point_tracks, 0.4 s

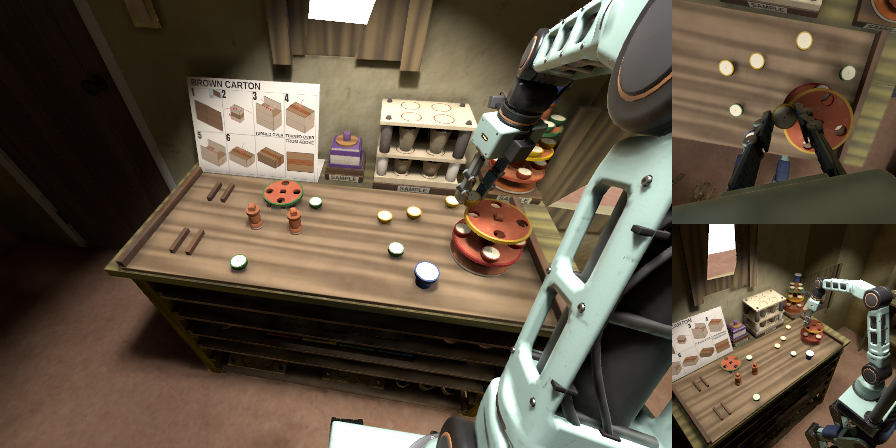R 302 -70 647, -4 61 80, 96 -19 19, 38. Base. Head 8 45. Camera 606, 0 -71 -71
0: (497.9, 147.0, 0.551)
1: (460.1, 193.3, 0.641)
2: (483.2, 188.9, 0.652)
base: (0.000, 0.000, 0.000)
head: (0.136, 0.786)

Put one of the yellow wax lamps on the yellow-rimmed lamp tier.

0: (507.3, 154.5, 0.549)
1: (470.6, 199.7, 0.640)
2: (489.4, 195.7, 0.649)
head: (0.137, 0.788)
